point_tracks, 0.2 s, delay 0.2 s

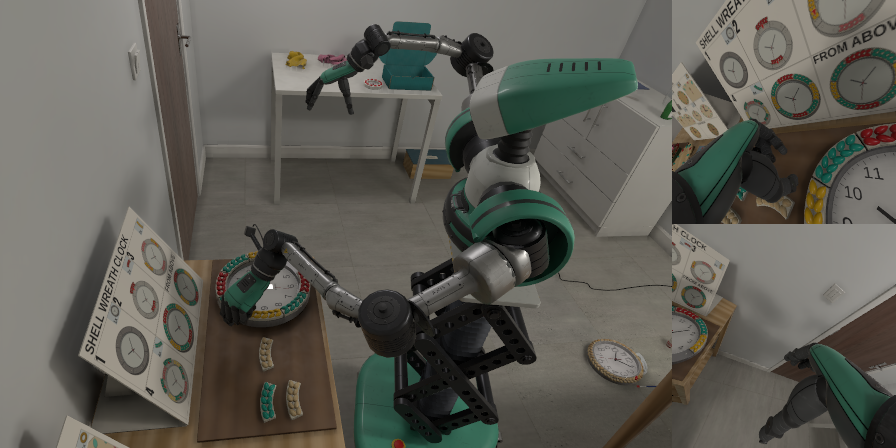R -16 -329 1296, -9 78 62, -99 -13 1, 96, tips 15 -12 123, 21 106 124, 4 106 125, -13 107 122, -28 104 102. L -232 223 1100, -10 78 62, 76 -35 56, 20, tips 15 -22 124, 15 -71 125, 7 -44 74, -10 -40 66, -21 -39 60. Base. Camera 955, 10 -78 -62
0: (333.2, 64.9, 1.222)
1: (349.7, 109.6, 1.295)
2: (309.1, 104.5, 1.297)
3: (0.015, -0.012, 0.123)
4: (0.021, 0.106, 0.124)
5: (0.004, 0.106, 0.125)
6: (-0.013, 0.107, 0.122)
7: (-0.028, 0.104, 0.102)
10: (237.0, 280.6, 1.027)
11: (246.0, 311.9, 1.112)
12: (231.5, 319.6, 1.089)
13: (0.015, -0.022, 0.124)
14: (0.015, -0.071, 0.125)
15: (0.007, -0.044, 0.074)
16: (-0.010, -0.040, 0.066)
17: (-0.021, -0.039, 0.060)
base: (0.000, 0.000, 0.000)

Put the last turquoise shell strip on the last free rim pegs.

0: (333.4, 64.8, 1.221)
1: (349.9, 109.5, 1.295)
2: (309.3, 104.4, 1.296)
10: (250.6, 314.3, 0.956)
11: (260.8, 346.9, 1.037)
12: (243.3, 351.6, 1.023)
15: (0.006, -0.044, 0.074)
